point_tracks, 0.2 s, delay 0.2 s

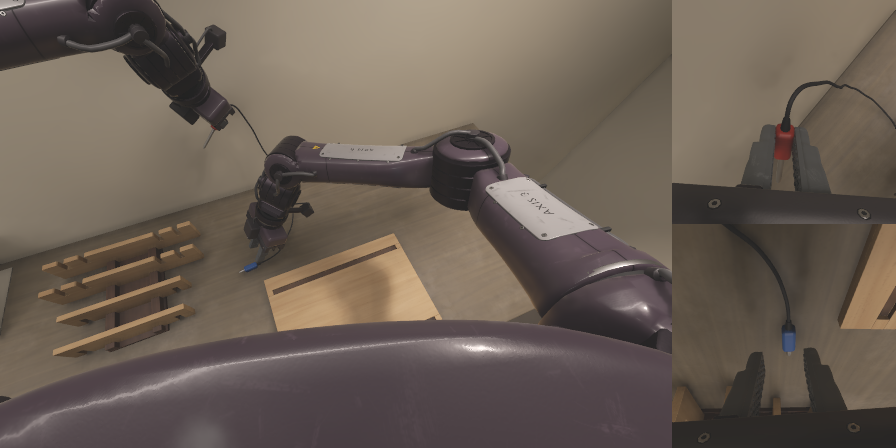R -195 66 675, -41 64 65, 50 76 -43, 32. L -245 -218 565, -8 2 100, 79 62 5, 14. Base. Head -6 60. Camera 687, 0 -49 -87
0: (268.2, 218.0, 0.597)
1: (252.4, 241.4, 0.686)
2: (260.1, 258.0, 0.664)
10: (190.2, 88.1, 0.445)
11: (223.0, 122.8, 0.566)
12: (209.9, 112.5, 0.564)
base: (0.000, 0.000, 0.000)
head: (-0.100, 1.050)

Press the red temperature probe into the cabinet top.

0: (265.9, 223.4, 0.609)
1: (250.7, 245.7, 0.699)
2: (258.2, 262.2, 0.676)
10: (190.1, 88.1, 0.445)
11: (220.3, 120.7, 0.565)
12: (212.5, 114.6, 0.564)
